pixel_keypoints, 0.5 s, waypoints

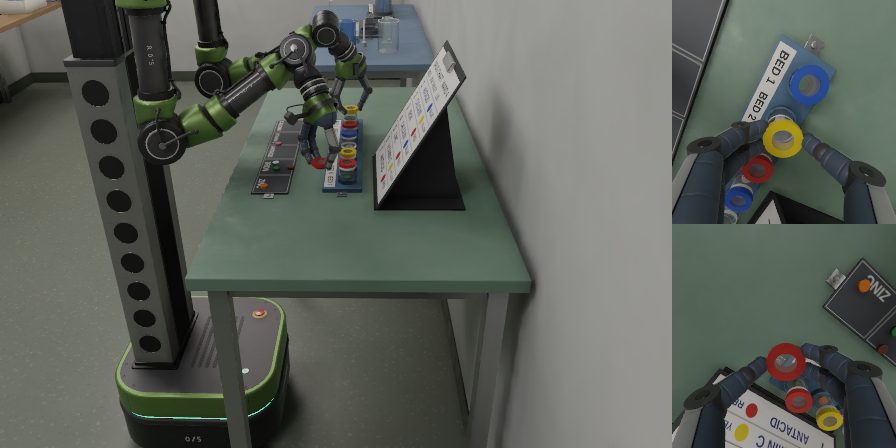R -34 -145 1386, 2 87 48, -63 -37 68, 34, tips 0 -25 145, 12 26 146, -12 26 146. L 43 -333 1742, 2 86 50, 93 -20 31, 34, tips 0 26 145, 12 -25 146, -12 -25 146. Base. Camera 655, -2 -87 -49

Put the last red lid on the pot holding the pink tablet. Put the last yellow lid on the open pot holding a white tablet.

R502302578510375583495372567t500507498i500493498m500495499 L514267501520328499507330501t500493498i500506499m500506498 B500500500
